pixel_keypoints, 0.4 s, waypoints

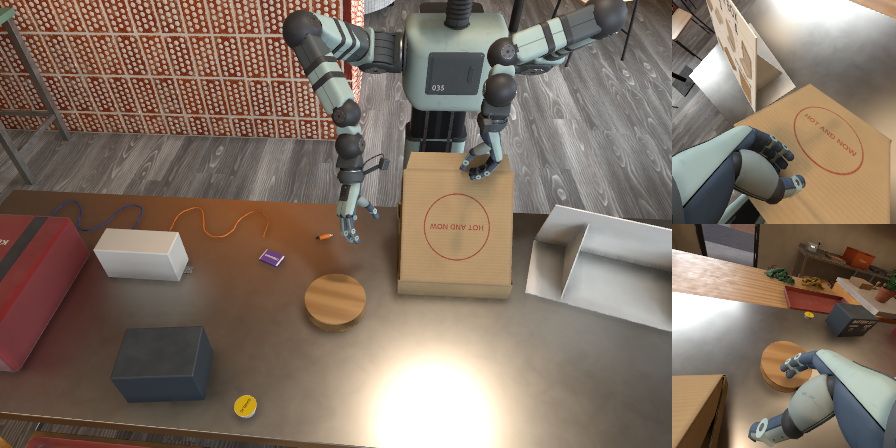R 71 9 1197, 51 71 49, -61 70 -37, 70, tips 12 -2 104, 20 81 105, 6 81 105, -8 33 56. L 316 -127 1173, -62 58 53, -78 -53 -33, 20, tips 13 -23 104, 18 -56 105, 3 -56 105, -10 -56 102. Base. Camera 1016, -4 -71 -71

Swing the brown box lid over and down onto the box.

R509457493542489501525527501t500501500i500500500m500500500r500500499 L668370519622412517636429519t500501500i500499500m500499501r499500500 B500500500
